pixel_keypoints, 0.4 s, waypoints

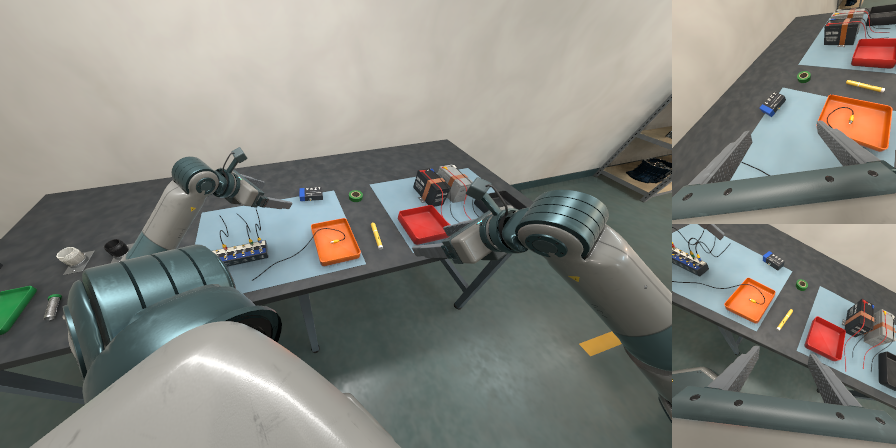R 236 40 538, -19 15 97, 85 -47 24, 90. L -201 -95 722, 39 2 92, 76 55 -34, 120. Camera 634, 0 -70 -72

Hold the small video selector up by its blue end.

R582489546540534512557480535 L442430630474453636439439605
